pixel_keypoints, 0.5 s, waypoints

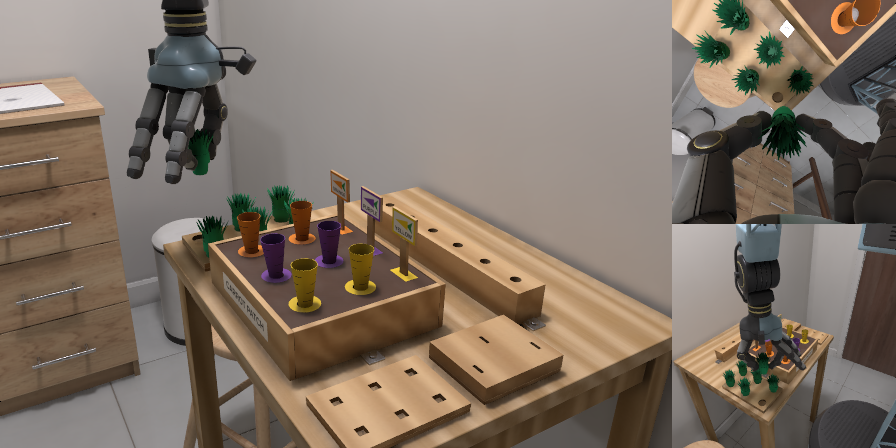R -212 -112 966, 0 91 42, -35 39 -85, 27, tips 0 -27 176, 30 113 166, 0 24 178, -30 115 165. Camera 472, 0 -91 -42

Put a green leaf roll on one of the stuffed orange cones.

R385268404397393404386402414t500503499i500504498m500496499r500497500
